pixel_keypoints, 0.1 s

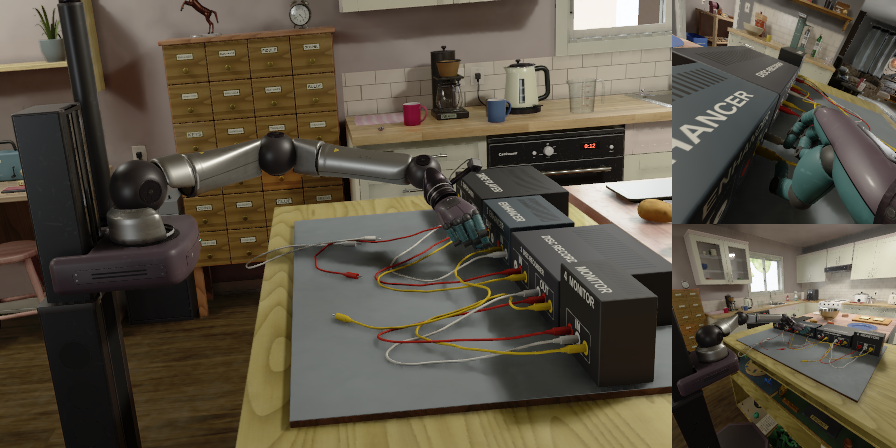R 302 55 1509, 45 89 -5, 2 -7 -100, 8, tips 17 30 106, 18 63 108, 7 44 74, -10 40 66, -21 39 60. Base. Camera 547, -8 -96 -28

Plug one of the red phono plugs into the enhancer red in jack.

R603450497628529500631529496t500498500i500502500m500500501r500500500l500500499 B500500500
